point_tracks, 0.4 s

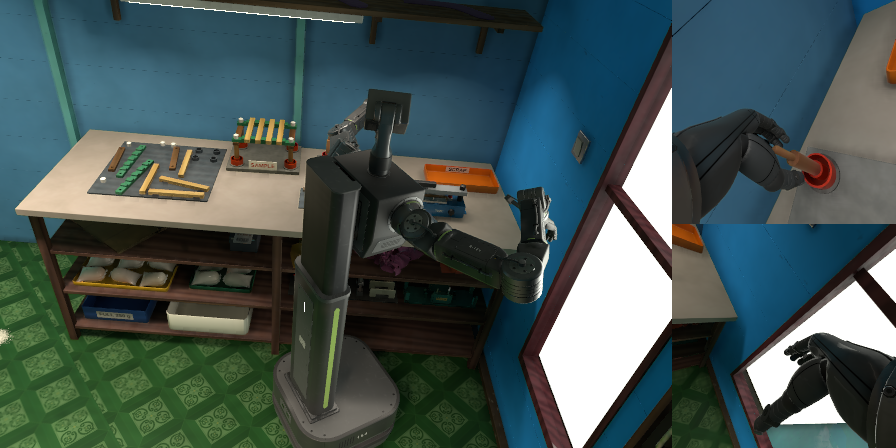R 605 47 1550, -8 80 59, 88 -22 43, 81, tips 13 -10 103, 18 89 104, 3 90 105, -11 90 102, -24 88 86. L 205 -403 2346, -6 80 60, -53 48 -70, 41, tips 13 -11 105, 18 -65 106, 3 -64 106, -11 -64 103, -24 -64 92. Base. Camera 1184, 8 -80 -59
0: (545.1, 206.1, 1.478)
1: (520.4, 242.1, 1.528)
2: (543.6, 234.4, 1.571)
3: (0.013, -0.010, 0.103)
4: (0.018, 0.089, 0.104)
5: (0.003, 0.090, 0.105)
6: (-0.011, 0.090, 0.102)
7: (-0.024, 0.088, 0.086)
10: (382.1, 112.3, 2.274)
11: (375.9, 138.7, 2.325)
12: (382.0, 134.0, 2.367)
13: (0.013, -0.011, 0.105)
14: (0.018, -0.065, 0.106)
15: (0.003, -0.064, 0.106)
16: (-0.011, -0.064, 0.103)
17: (-0.024, -0.064, 0.092)
base: (0.000, 0.000, 0.000)

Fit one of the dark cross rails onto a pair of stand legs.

10: (383.0, 102.5, 2.232)
11: (376.3, 129.8, 2.280)
12: (383.3, 124.6, 2.327)
13: (0.013, -0.009, 0.105)
14: (0.018, -0.070, 0.106)
15: (0.003, -0.069, 0.105)
16: (-0.011, -0.070, 0.103)
17: (-0.023, -0.072, 0.092)
